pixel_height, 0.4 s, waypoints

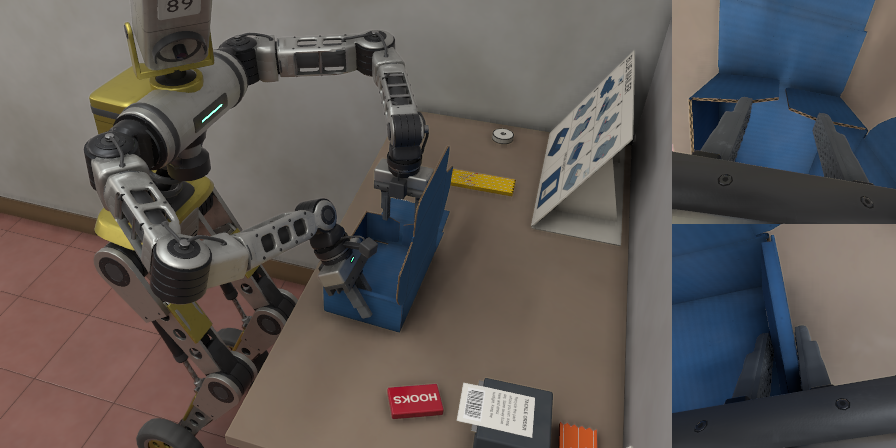R 54 947 929, 46 86 -23, -36 -5 -93, 22. L 133 901 1144, 2 100 -2, 92 -2 -39, 58. Base. Camera 985, 0 63 78, 100 1 0

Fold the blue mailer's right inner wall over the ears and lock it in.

R366308037507501499487 L401221070502500503502 B500500500
